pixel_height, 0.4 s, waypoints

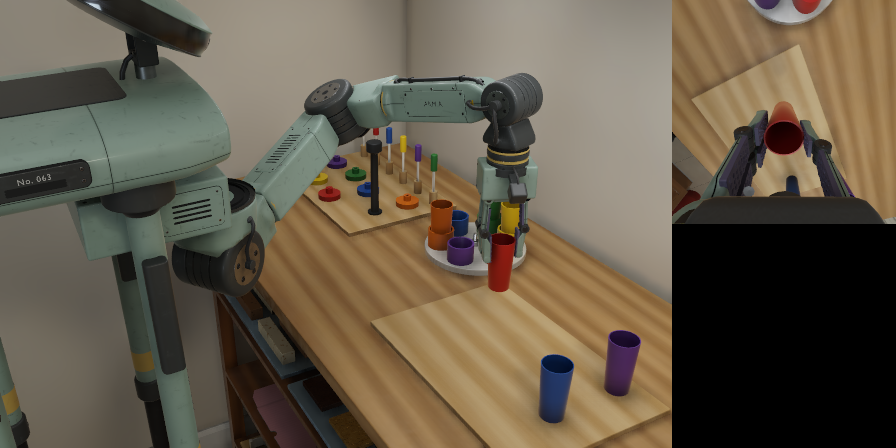R 248 598 1079, 0 100 -1, 100 0 2, 40. Base. Camera 747, -2 45 89, 100 3 0

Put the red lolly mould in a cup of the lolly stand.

R500198163501477500497 B500500500
